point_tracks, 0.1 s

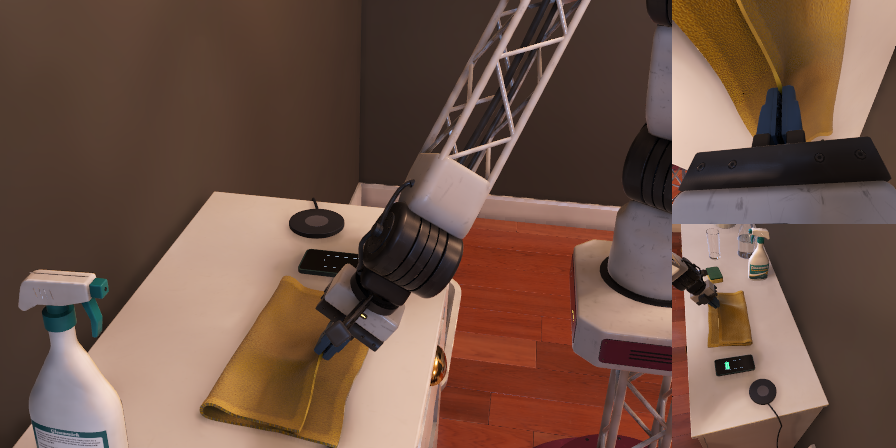R -9 157 1136, -54 67 51, -80 -59 -8, 3. Camera 729, 0 -88 -47
0: (379.5, 284.7, 1.074)
1: (334.8, 346.8, 1.137)
2: (321.1, 336.8, 1.135)

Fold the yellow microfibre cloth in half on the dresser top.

0: (408.3, 288.9, 1.066)
1: (358.8, 349.2, 1.128)
2: (346.9, 340.1, 1.126)
